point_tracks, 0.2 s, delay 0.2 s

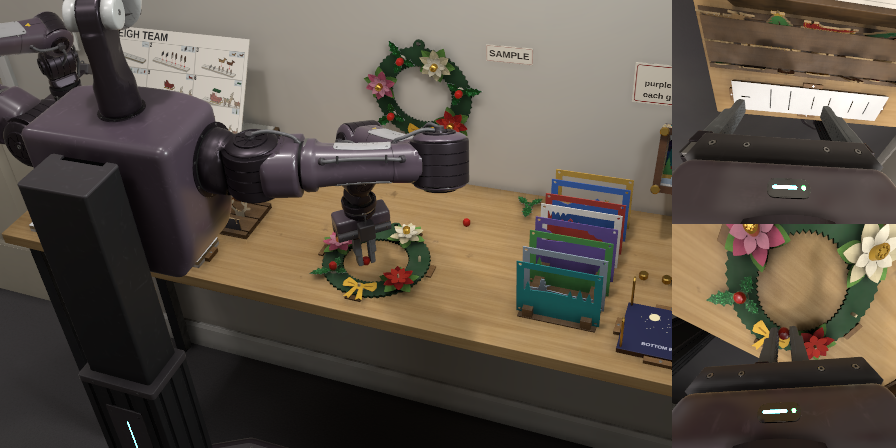R 61 69 1859, 11 79 61, 95 -26 16, 15. L -581 -188 2067, 11 79 60, 91 16 -38, 110. Base. Camera 1242, -11 -79 -60
0: (359.0, 210.3, 1.786)
1: (356.6, 258.6, 1.856)
2: (372.7, 254.1, 1.862)
10: (68.0, 95.6, 1.995)
11: (106.1, 144.8, 2.042)
12: (60.6, 137.8, 2.091)
base: (0.000, 0.000, 0.000)

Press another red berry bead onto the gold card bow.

0: (350.6, 227.7, 1.772)
1: (352.2, 275.1, 1.842)
2: (361.2, 272.0, 1.847)
10: (68.1, 95.6, 1.995)
11: (106.2, 144.7, 2.043)
12: (60.7, 137.8, 2.092)
base: (0.000, 0.000, -0.001)
